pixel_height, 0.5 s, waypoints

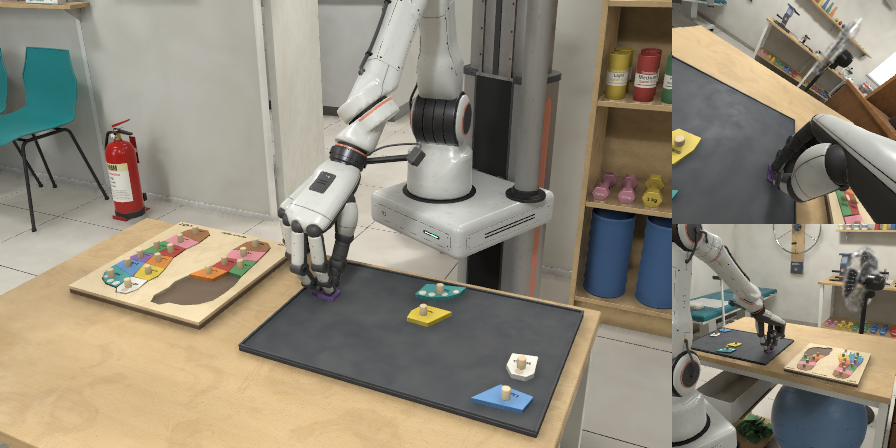R -34 550 1015, -1 100 0, -68 -1 -73, 1, tips 21 55 177, 34 76 178, 9 78 178, -14 57 94, -30 55 84. Camera 588, -2 40 91, 100 4 0

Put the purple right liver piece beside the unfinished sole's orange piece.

R314260070500496500499t501503499i499498499m500500499r500501495l501502496
